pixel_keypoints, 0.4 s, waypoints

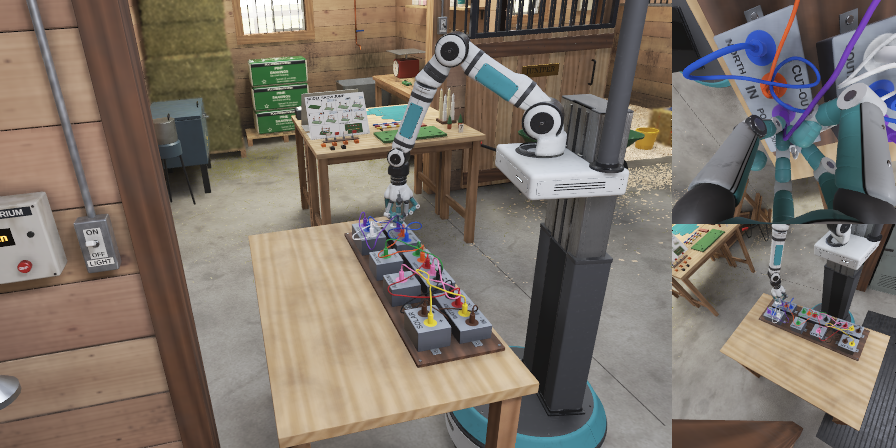R 238 -16 1914, 5 91 42, -52 -33 79, 1, tips 0 -11 148, 26 -8 108, 5 7 146, -5 5 145, -26 -8 108. Base. Camera 891, -5 -91 -42

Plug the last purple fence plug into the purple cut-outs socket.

R561451501562496503560495499t500508496i500500500m488488491r503499499l500500500
